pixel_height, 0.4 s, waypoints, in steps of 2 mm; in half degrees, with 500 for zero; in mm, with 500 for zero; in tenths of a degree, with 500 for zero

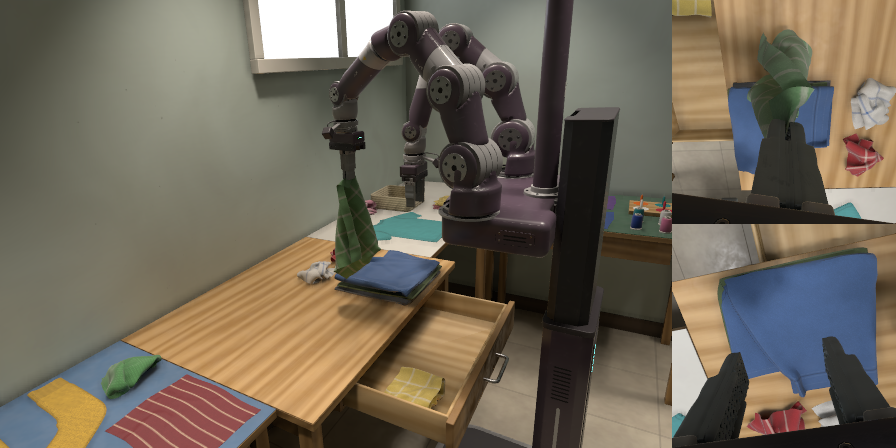R 229 410 1392, 0 100 0, -55 0 -84, 59. L 18 278 1247, 0 100 1, -71 0 70, 2. Base. Camera 1485, -2 32 95, 100 7 0

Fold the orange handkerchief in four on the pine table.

R414200538500500500500 L348174604500500500498 B501601500
